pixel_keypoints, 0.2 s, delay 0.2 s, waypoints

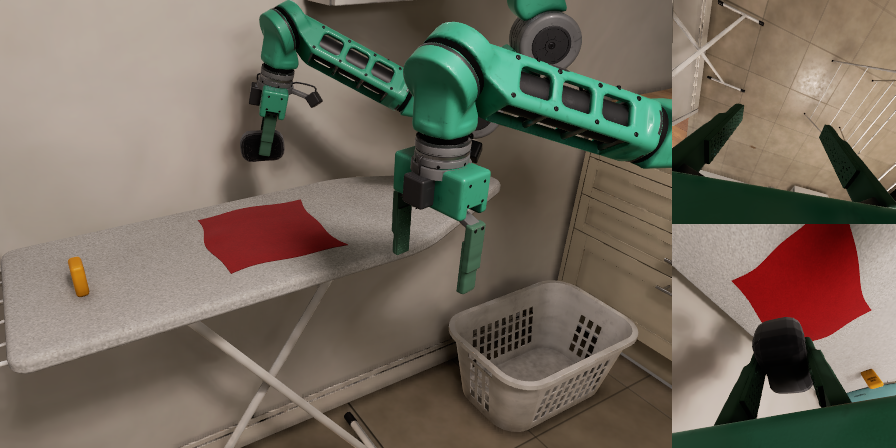R -146 -154 1152, -22 84 50, 11 53 -84, 45. L 123 48 723, 0 88 47, 60 37 -70, 104. Base. Camera 1453, 0 -88 -47

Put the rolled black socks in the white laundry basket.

R478280550469352547467368554 L602426500631587500561526500 B500500500
